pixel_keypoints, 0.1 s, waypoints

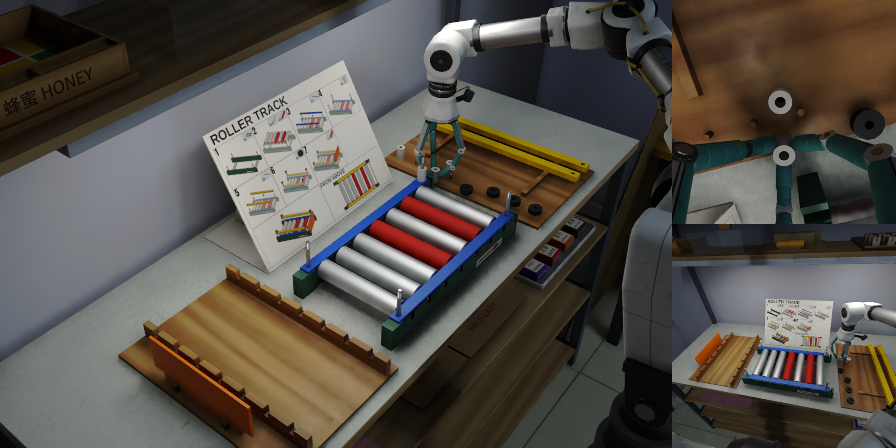R 228 -121 1733, 1 79 61, 8 61 -79, 16, tips 0 -14 199, 13 7 199, -12 7 200. Base. Camera 1815, -1 -79 -61

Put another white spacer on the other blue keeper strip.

R601349498597414495598420502t500509498i489494496m511494496 B500500500
